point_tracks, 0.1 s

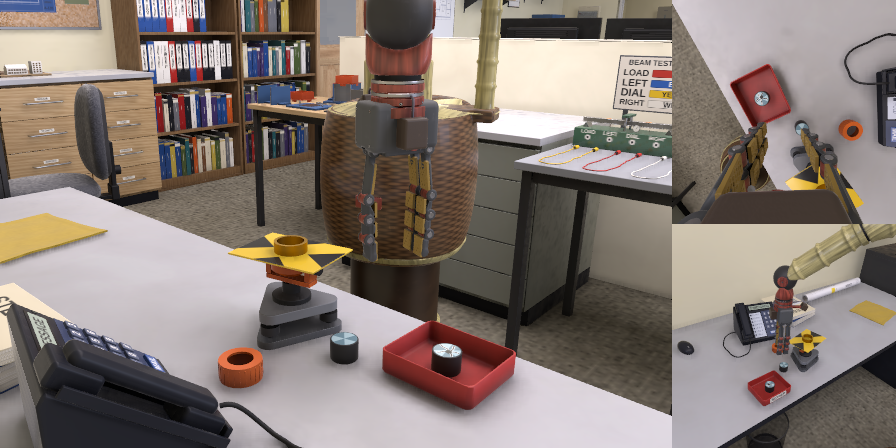R 74 22 785, 0 95 31, -91 13 -40, 54. Camera 441, 0 -95 -30
0: (395.0, 147.9, 0.748)
1: (417.1, 235.7, 0.800)
2: (367.1, 244.0, 0.771)

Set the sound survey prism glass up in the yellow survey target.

0: (358.0, 158.4, 0.764)
1: (381.1, 243.7, 0.817)
2: (331.1, 251.9, 0.787)
